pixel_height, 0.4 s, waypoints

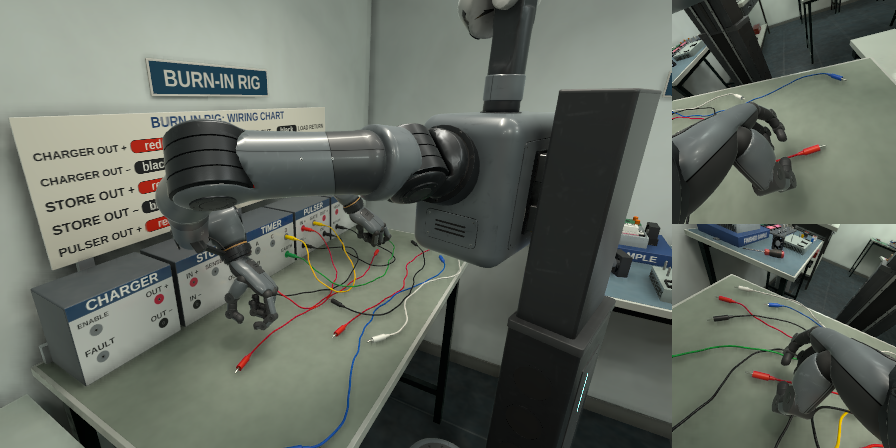R 117 439 1080, 2 94 35, 85 16 -51, 12, tips 17 26 108, 26 67 109, 6 44 75, -13 40 66. L -176 434 618, -20 94 -27, -97 -15 19, 13, tips 17 -26 107, 26 -67 109, 6 -43 75, -13 -41 66. Base. Camera 495, 0 33 94, 100 0 0

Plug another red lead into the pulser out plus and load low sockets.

R373243050499506496501t500500500i500500500m500500500r500500499 L248333048499491499501t501500500i500500500m500500500r500500500 B500500500
